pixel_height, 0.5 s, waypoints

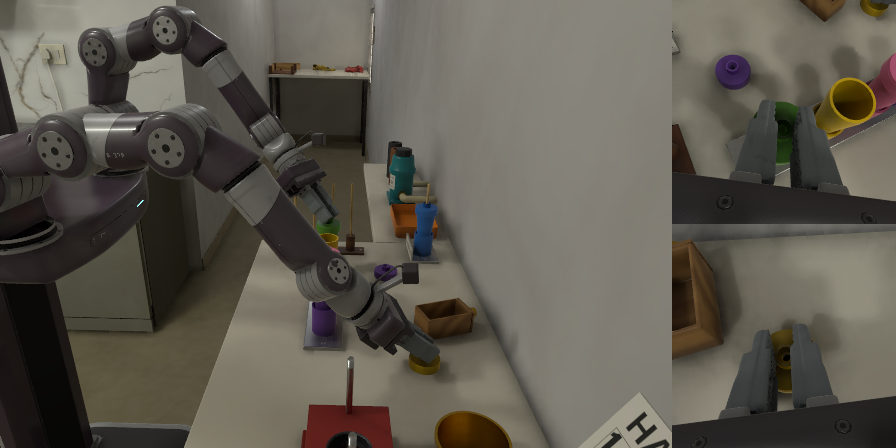R 156 485 638, 75 65 13, 18 0 -98, 16. L -9 375 937, 60 69 -41, -56 0 -83, 16. Base. Camera 519, 1 39 92, 100 -2 0

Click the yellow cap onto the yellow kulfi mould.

R425348030499499500496 L327214142501499503518 B500500500
